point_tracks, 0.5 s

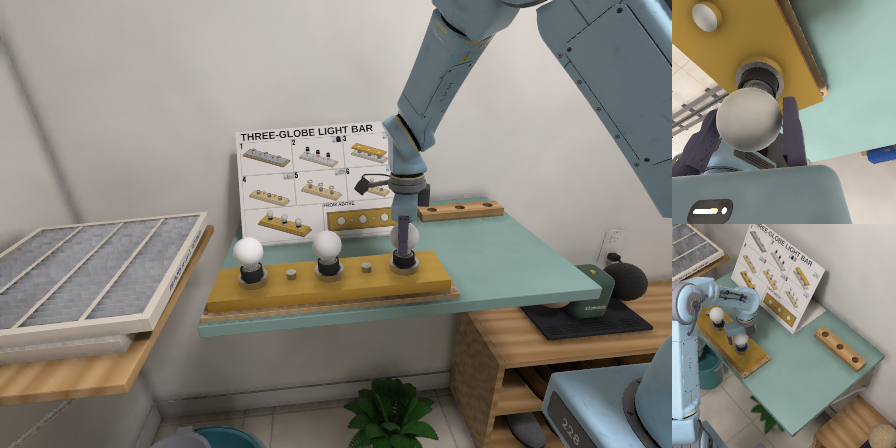R 140 13 704, 6 90 42, 24 -43 87, 63. Camera 432, -6 -90 -43
0: (406.2, 171.8, 0.653)
1: (403.1, 239.1, 0.668)
2: (406.0, 220.8, 0.740)

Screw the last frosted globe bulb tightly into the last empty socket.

0: (390.3, 174.8, 0.643)
1: (409.3, 237.9, 0.671)
2: (372.1, 228.3, 0.718)
